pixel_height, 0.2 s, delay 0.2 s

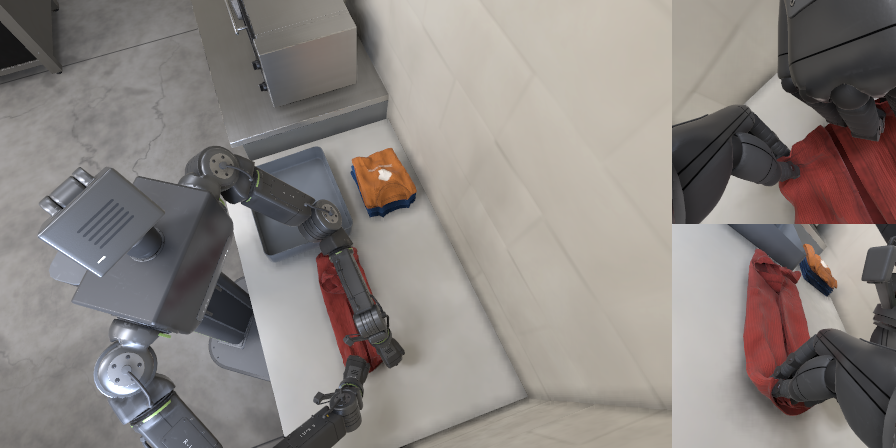R -8 1161 44, 5 100 3, 23 -5 97, 0, tips 11 36 105, 20 41 105, 3 43 107, -11 38 102, -23 40 92. L 91 1161 77, 6 99 9, -54 -4 84, 1, tips 12 -29 106, 14 -42 105, 2 -44 106, -11 -39 102, -23 -39 92. Base. Camera 1208, -5 92 40, 100 5 0

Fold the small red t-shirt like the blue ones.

R352366054499500500500t504527488i496485492m501490494l500500500 L386354054499500499499t504472488i503513495m502508496r500500500l500500500 B500500500
